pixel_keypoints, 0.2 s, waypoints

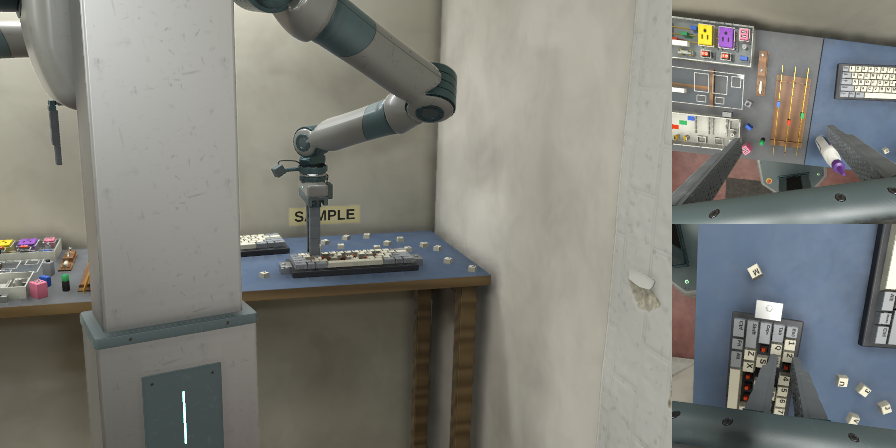R -54 59 1833, 0 97 23, -21 -23 95, 21. L -547 -150 1716, 0 97 23, 89 -10 44, 128. Base. Camera 1334, 0 -97 -24

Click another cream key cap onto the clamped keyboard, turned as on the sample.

R476468501478545501475537501 L252318500 B500500500
